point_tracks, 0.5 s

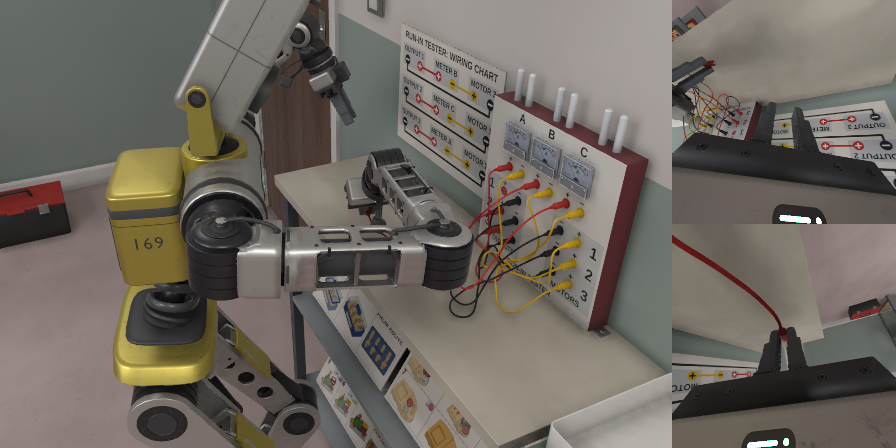R 64 -32 1369, -13 33 94, -98 12 -17, 10. L 28 -237 1468, 47 80 38, 18 -51 84, 23. Base. Camera 798, -1 -85 -52
0: (377.1, 185.0, 1.257)
1: (373.4, 206.4, 1.372)
2: (359.2, 208.2, 1.367)
10: (321.8, 67.2, 1.422)
11: (349.5, 111.8, 1.486)
12: (346.3, 119.2, 1.449)
base: (0.000, 0.000, 0.000)

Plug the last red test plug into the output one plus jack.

0: (386.0, 158.4, 1.190)
1: (403.9, 186.5, 1.293)
2: (394.1, 184.5, 1.300)
10: (321.9, 67.2, 1.422)
11: (349.5, 111.8, 1.486)
12: (346.3, 119.2, 1.449)
